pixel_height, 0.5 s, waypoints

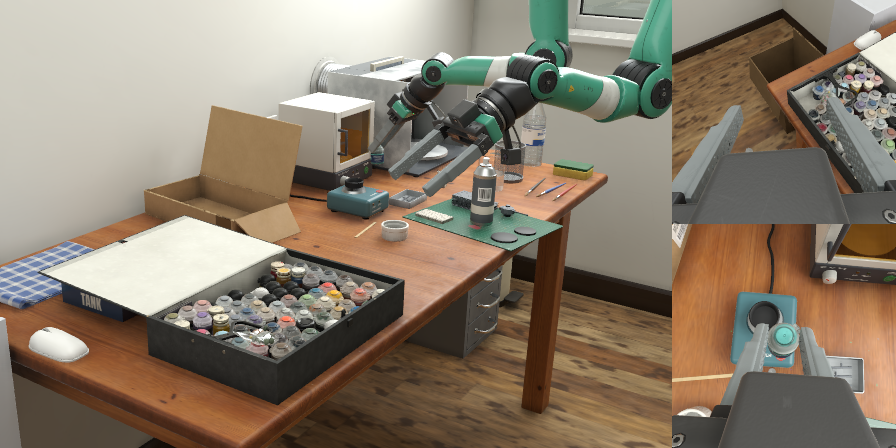R 108 523 1977, -49 80 34, 57 0 82, 29. L 120 369 1210, -74 54 -40, -48 0 88, 80. Base. Camera 686, 1 34 94, 100 -2 0

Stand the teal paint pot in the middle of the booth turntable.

R377144163500500500497 L413178317500500500500 B371428500
